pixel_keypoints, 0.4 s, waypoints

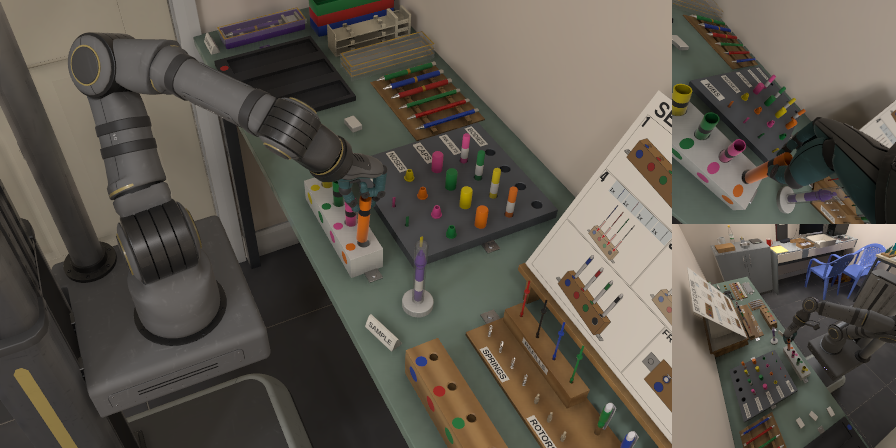R 41 -31 1084, 3 70 72, 92 -30 25, 4, tips 13 28 104, 13 54 106, 6 37 56. Base. Camera 872, -4 -69 -72

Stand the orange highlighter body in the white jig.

R526379503522474504533468502t499505499i501495499m500500501 B500500500
